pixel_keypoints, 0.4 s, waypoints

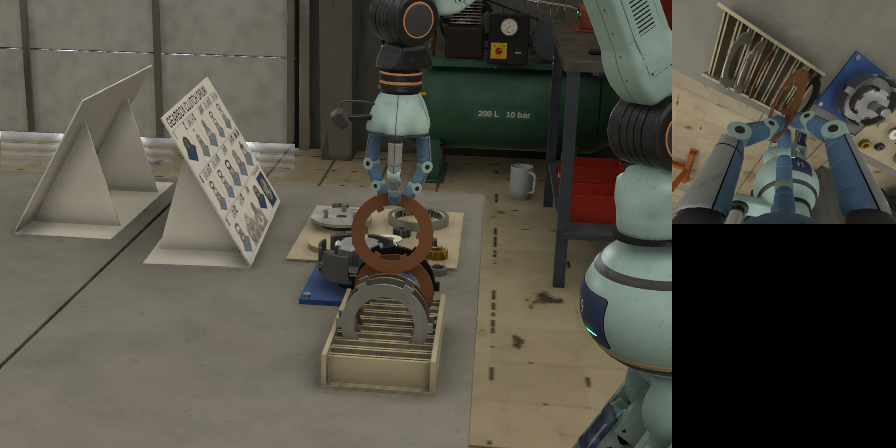R 85 -42 1603, -3 96 28, 14 -28 95, 7, tips 0 -6 145, 11 8 147, -12 7 148. Base. Camera 644, 1 -96 -29

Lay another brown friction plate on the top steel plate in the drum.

R569290551555408532558410528t500513492i496490496m503491497 B500500500
